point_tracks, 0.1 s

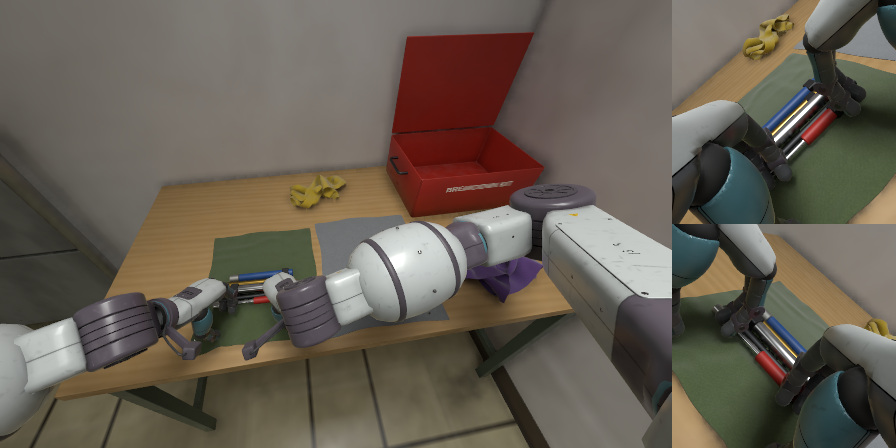R -118 213 612, -2 69 73, -48 -64 60, 42, tips 21 27 153, 30 89 154, 5 89 154. L -267 224 604, 1 69 72, -18 71 -68, 42, tips 21 -27 153, 30 -89 154, 5 -90 154. Base. Head -12 45. Camera 1419, 0 -71 -71
0: (277.6, 287.7, 0.524)
1: (289.9, 324.8, 0.593)
2: (280.3, 302.6, 0.630)
3: (0.021, 0.027, 0.153)
4: (0.030, 0.089, 0.154)
5: (0.005, 0.089, 0.154)
10: (201.3, 293.5, 0.518)
11: (214.0, 332.3, 0.583)
12: (227.0, 306.6, 0.626)
13: (0.021, -0.027, 0.153)
14: (0.030, -0.089, 0.154)
15: (0.005, -0.090, 0.154)
base: (0.000, 0.000, 0.000)
head: (-0.211, 0.786)

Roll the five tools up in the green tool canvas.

0: (279.4, 290.2, 0.520)
1: (291.3, 327.2, 0.589)
2: (281.4, 304.5, 0.625)
5: (0.005, 0.090, 0.154)
10: (199.2, 297.7, 0.511)
11: (212.4, 335.8, 0.578)
12: (225.4, 309.6, 0.619)
14: (0.030, -0.090, 0.154)
